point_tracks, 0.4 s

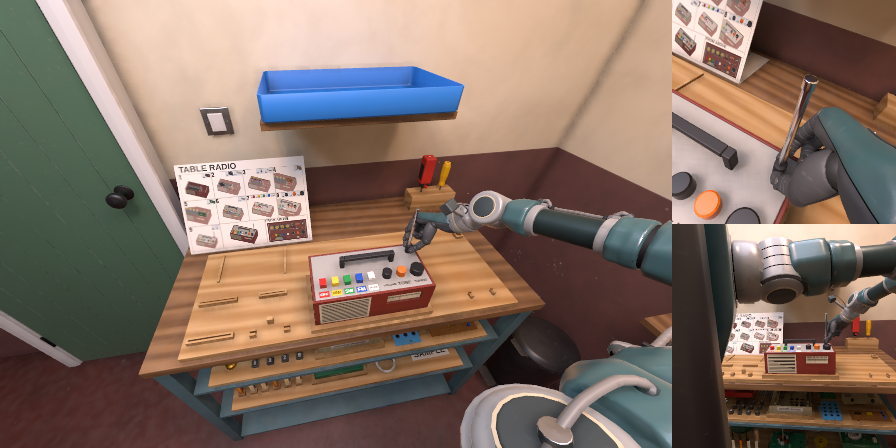R 199 60 676, -41 79 46, -33 -60 73, 2, tips 14 35 124, 16 59 125, 7 44 67, -10 40 60, -21 40 54. Base. Head -31 40. Camera 637, 0 -77 -64
0: (434.6, 209.1, 0.621)
1: (410.4, 247.7, 0.668)
2: (406.0, 242.3, 0.684)
3: (0.014, 0.035, 0.124)
4: (0.016, 0.059, 0.125)
5: (0.007, 0.044, 0.067)
6: (-0.010, 0.040, 0.060)
7: (-0.021, 0.040, 0.054)
base: (0.000, 0.000, 0.000)
head: (-0.532, 0.694)

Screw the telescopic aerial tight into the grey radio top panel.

0: (438.9, 213.9, 0.606)
1: (409.5, 247.8, 0.667)
2: (407.9, 242.6, 0.683)
3: (0.019, 0.061, 0.112)
4: (0.021, 0.033, 0.113)
5: (0.007, 0.044, 0.064)
6: (-0.010, 0.042, 0.056)
7: (-0.021, 0.041, 0.052)
